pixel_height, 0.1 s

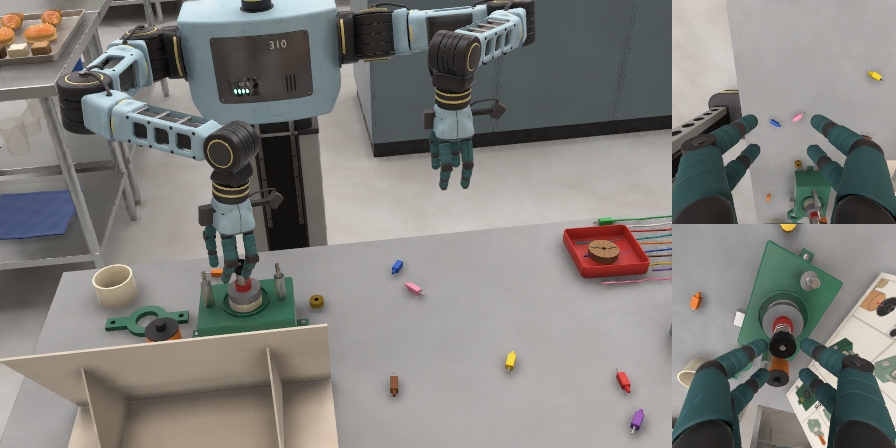R -225 725 934, -15 99 -9, 50 0 -86, 33, tips 19 -25 131, 19 25 131, -19 25 131, -19 -25 131. L 165 649 1080, 0 100 0, 8 0 -100, 54, tips 19 35 131, 19 -35 131, -19 -35 131, -19 34 131. Base. Camera 885, -3 57 82, 100 6 0

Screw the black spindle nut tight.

R228264160500500500501t500499500i500500500m500500500r500501499 L449170236500500500501t500499500i500500500m500500500r500500500 B500500500
